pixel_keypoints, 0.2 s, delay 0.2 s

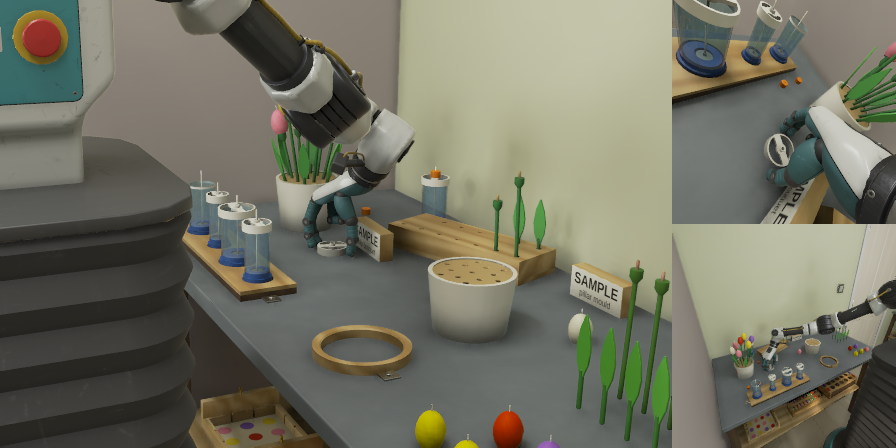R -6 34 1665, -1 96 28, -76 -19 62, 64, tips 15 7 125, 23 87 125, 6 87 125, -10 41 65, -21 39 59. Base. Camera 523, 1 -96 -29

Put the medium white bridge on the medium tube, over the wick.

R496427500507532506484524494t500505500i500491500m500491500r500500500l500500499 B500500500
